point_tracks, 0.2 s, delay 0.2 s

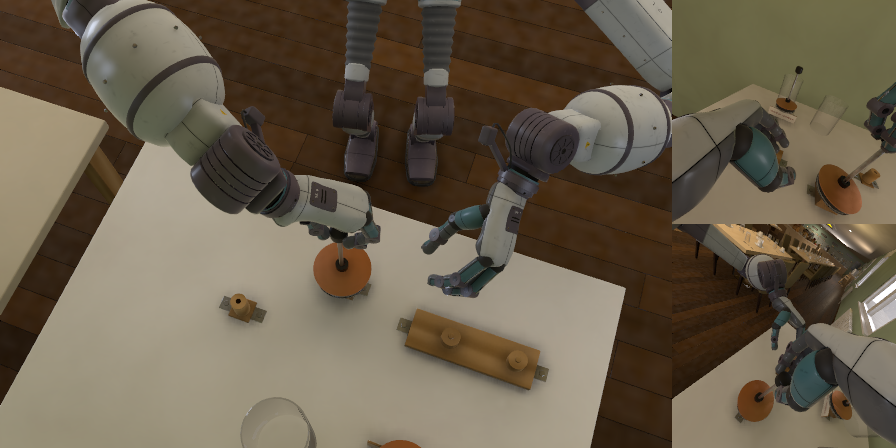R 2 12 1047, 3 39 92, 99 9 -7, 20, tips 20 38 153, 35 78 155, 8 77 154. L 163 63 1123, -71 41 57, -18 -89 41, 36, tips 21 -29 153, 30 -86 154, 6 -86 154. Base. Camera 2011, -4 -40 -92
0: (334.0, 196.7, 0.936)
1: (323.3, 229.5, 1.048)
2: (349.6, 231.8, 1.045)
3: (0.020, 0.038, 0.153)
4: (0.035, 0.078, 0.155)
5: (0.008, 0.077, 0.154)
10: (498.7, 232.1, 1.055)
11: (431.5, 246.1, 1.135)
12: (440.0, 278.1, 1.112)
13: (0.021, -0.029, 0.153)
14: (0.030, -0.086, 0.154)
15: (0.006, -0.086, 0.154)
base: (0.000, 0.000, 0.000)

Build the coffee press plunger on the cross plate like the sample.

0: (333.8, 196.5, 0.936)
1: (322.6, 236.3, 1.044)
2: (350.5, 226.6, 1.049)
3: (0.020, 0.034, 0.153)
4: (0.035, 0.082, 0.155)
5: (0.008, 0.081, 0.154)
10: (498.5, 232.7, 1.055)
11: (431.4, 246.6, 1.135)
12: (439.9, 278.6, 1.112)
13: (0.021, -0.030, 0.153)
